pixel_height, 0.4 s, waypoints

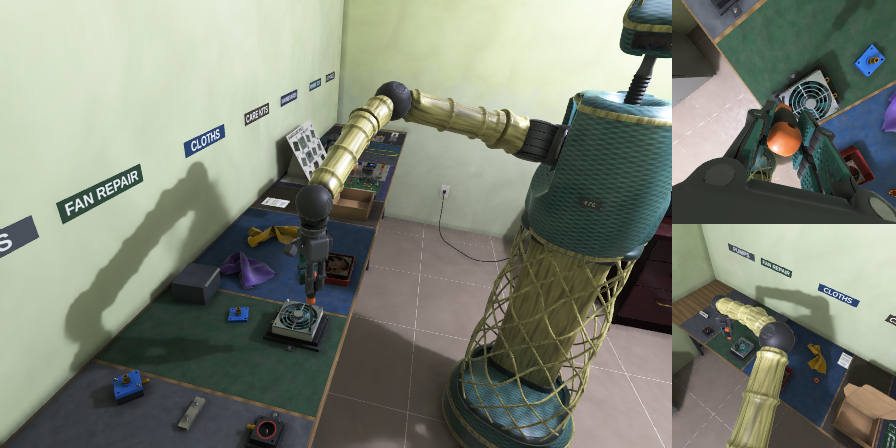R -29 624 815, 0 100 0, -45 0 89, 31. Base. Camera 858, 3 48 88, 100 -6 0

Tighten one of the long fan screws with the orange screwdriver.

R311281231501596499469 B500500500
